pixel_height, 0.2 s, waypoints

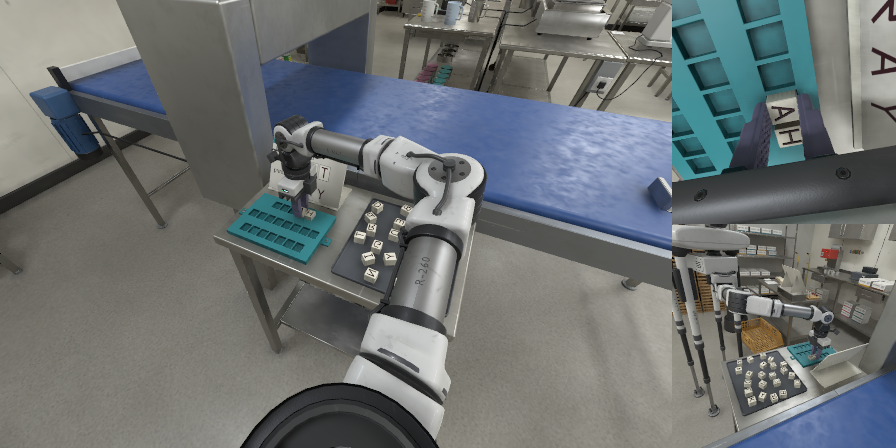R -95 527 569, -1 100 1, 43 0 90, 25. Base. Head 2 46. Camera 559, 0 72 70, 100 0 0

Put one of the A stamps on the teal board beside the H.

R300208031501500499508 B500500500
